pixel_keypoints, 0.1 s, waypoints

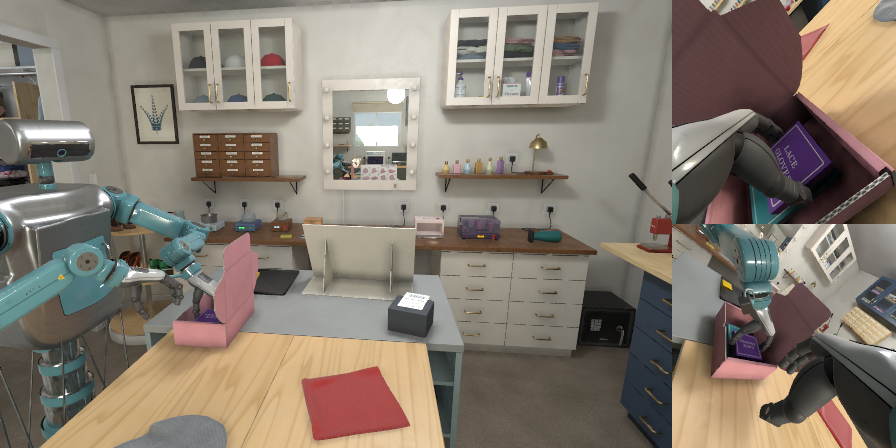R -446 210 965, 19 91 38, 71 -39 59, 60, tips 15 9 124, 21 84 125, 4 85 126. L -379 280 1155, 0 97 22, -99 -2 13, 79, tips 15 -2 125, 21 -95 126, 4 -96 125. Base. Camera 585, -1 -97 -22

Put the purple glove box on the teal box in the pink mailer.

R307561500310633502338611497t500500500i501501500m500500500 L372588502362642501389644504t500485500i500508501m501506500 B500499500
